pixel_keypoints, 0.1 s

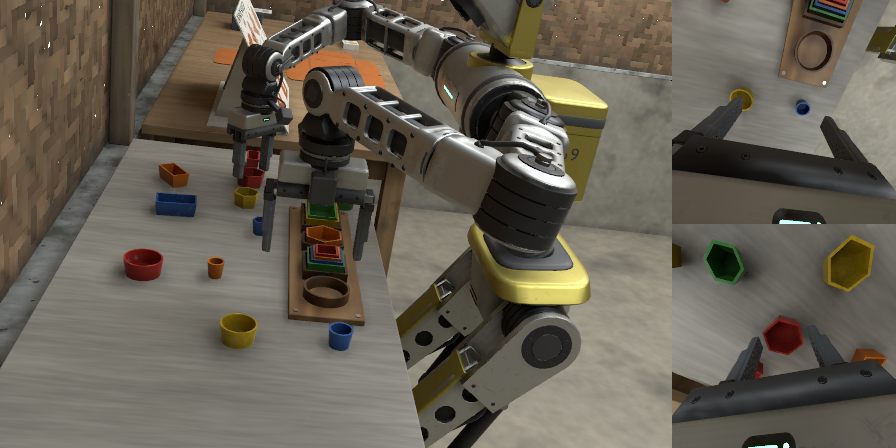R -166 -110 1550, -14 90 40, -60 25 -76, 64. L -31 28 1045, -13 91 40, 99 10 10, 110. Base. Camera 581, 14 -91 -40

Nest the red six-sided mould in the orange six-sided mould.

R421327500426410495403419505 L487403500 B500500500
